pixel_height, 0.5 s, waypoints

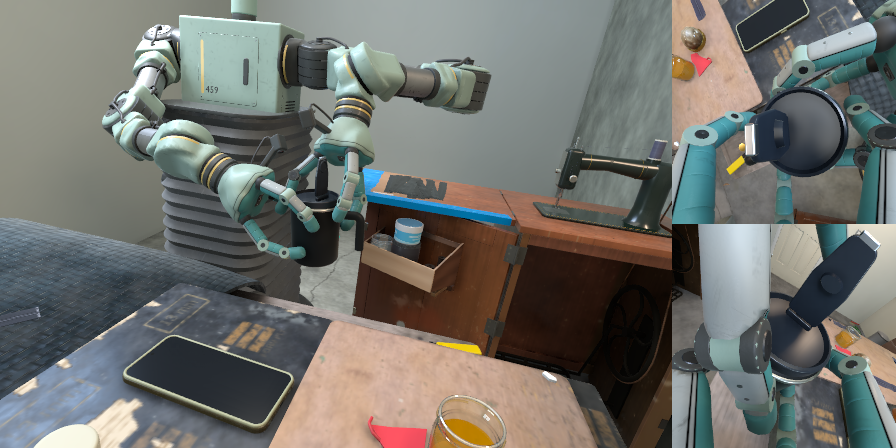R -20 211 542, 88 37 -32, -34 0 -94, 67, tips 0 -62 150, 21 21 148, -26 20 150. L 10 188 556, -13 87 -48, -97 0 25, 88, tips 0 77 147, 35 -20 147, -34 -20 146. Camera 305, 4 34 94, 99 -10 0

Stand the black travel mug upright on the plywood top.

R307229095500500500485t500531500i493481494m512481494 L329214118500500500466t500481501i488507500m511507501
